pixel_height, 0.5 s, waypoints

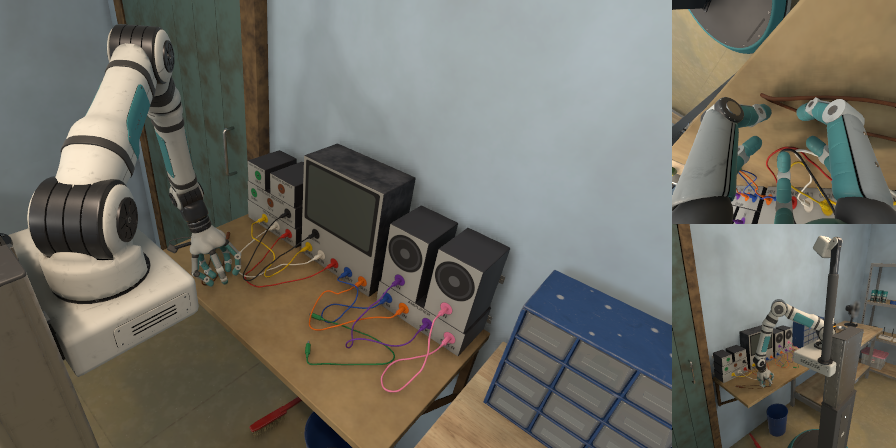R -271 824 957, 33 93 -17, 71 -12 70, 59, tips 0 -38 147, 36 -11 147, 22 31 147, -22 30 147, -36 -12 147. Base. Camera 853, 4 55 83, 100 -7 0

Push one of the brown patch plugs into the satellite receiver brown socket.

R227285029500500500501t500500500i500500500m500500500r500500500l500500500 B500500500
